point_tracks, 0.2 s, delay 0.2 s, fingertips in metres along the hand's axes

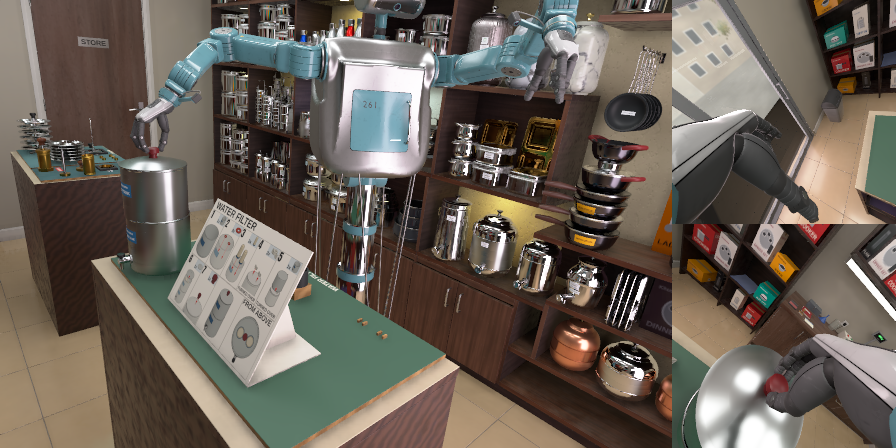R -523 -219 1246, -7 94 33, -77 16 -62, 26, tips 16 27 124, 24 67 125, 6 68 125. L 426 -262 895, -25 93 28, -10 -31 94, 72, tips 15 13 123, 15 -106 124, 6 -44 75. Base. Camera 632, 7 -94 -34
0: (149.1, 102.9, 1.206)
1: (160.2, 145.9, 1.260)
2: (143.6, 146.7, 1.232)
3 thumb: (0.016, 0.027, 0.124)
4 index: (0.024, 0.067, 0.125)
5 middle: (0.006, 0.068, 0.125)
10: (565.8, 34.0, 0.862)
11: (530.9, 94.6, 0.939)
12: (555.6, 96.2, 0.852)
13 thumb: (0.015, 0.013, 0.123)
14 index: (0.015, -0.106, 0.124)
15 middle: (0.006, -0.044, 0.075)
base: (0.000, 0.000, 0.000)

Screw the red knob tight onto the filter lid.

0: (149.2, 103.7, 1.207)
1: (157.7, 147.0, 1.253)
2: (146.3, 147.0, 1.241)
3 thumb: (0.019, 0.055, 0.114)
4 index: (0.021, 0.053, 0.121)
5 middle: (0.006, 0.054, 0.120)
10: (565.9, 34.0, 0.861)
11: (530.9, 94.6, 0.939)
12: (555.7, 96.2, 0.851)
